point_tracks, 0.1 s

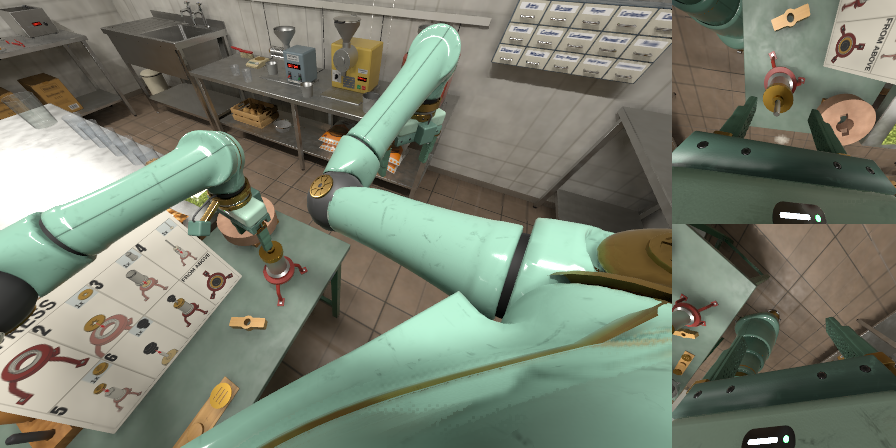R 162 -145 537, 0 62 79, 90 -34 27, 110. L -185 28 507, 1 62 78, -83 -43 36, 72. Base. Camera 682, 0 -62 -79
0: (416.9, 112.1, 0.443)
1: (379.6, 170.1, 0.520)
2: (423.9, 155.4, 0.555)
10: (233.6, 197.8, 0.412)
11: (239.4, 226.5, 0.523)
12: (267.9, 244.9, 0.490)
base: (0.000, 0.000, 0.000)

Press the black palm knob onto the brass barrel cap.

0: (416.5, 112.0, 0.442)
1: (379.2, 170.1, 0.519)
2: (423.7, 155.3, 0.554)
10: (204.8, 209.4, 0.389)
11: (215.3, 239.7, 0.495)
12: (247.2, 254.6, 0.470)
